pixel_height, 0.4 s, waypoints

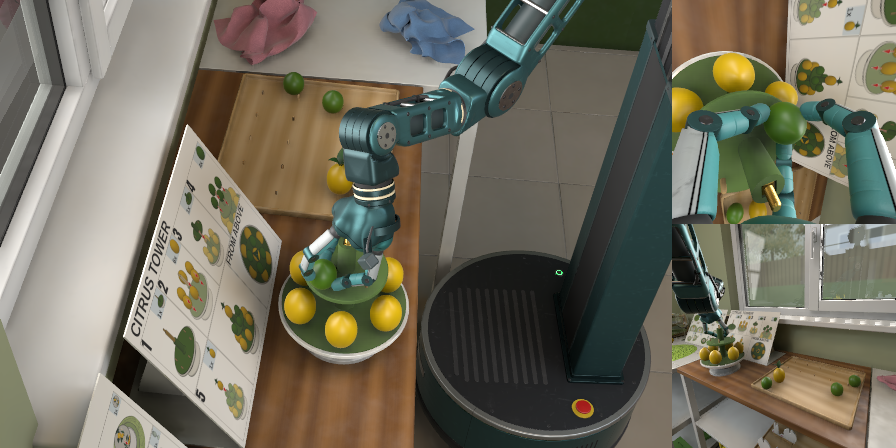R 25 1138 946, -46 88 -11, -77 -34 54, 36, tips 0 -25 151, 23 14 152, -23 14 152. Base. Camera 1320, 3 74 68, 100 -4 0

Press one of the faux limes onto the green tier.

R324273176502500496485t500530482i461477471m539477471 B500500500
